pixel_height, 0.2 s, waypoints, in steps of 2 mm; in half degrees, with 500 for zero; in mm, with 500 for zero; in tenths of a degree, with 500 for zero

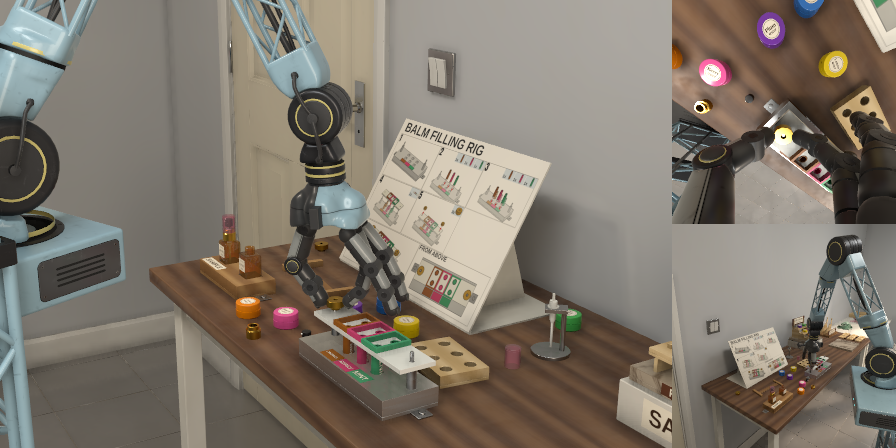R -3 557 1442, 7 100 -3, 95 -8 -31, 22, tips 0 -24 175, 30 95 176, 0 21 177, -30 96 176. Base. Camera 1452, 0 30 96, 100 0 0

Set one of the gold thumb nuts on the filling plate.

R334293448501499501486t500503499i500500500m500495499r500500500 B500500500
